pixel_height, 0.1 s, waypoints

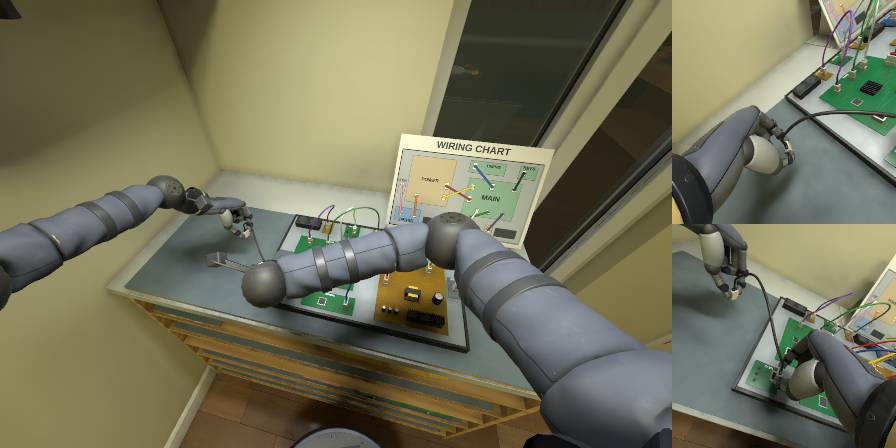R -140 539 336, -23 97 9, 29 -2 96, 4, tips 14 33 124, 16 59 125, 7 45 63, -10 43 56, -22 41 51. L -260 530 492, 22 97 -14, -53 0 -85, 4, tips 15 -34 124, 16 -61 125, 7 -45 63, -10 -42 56, -22 -41 51. Base. Camera 624, 0 71 70, 100 0 0

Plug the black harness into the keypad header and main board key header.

R278279088495500497496t502513496i502486495m500500500r500498501l500500500 L243230095500500500496t501489496i502510497r500501500l500500500 B500500500
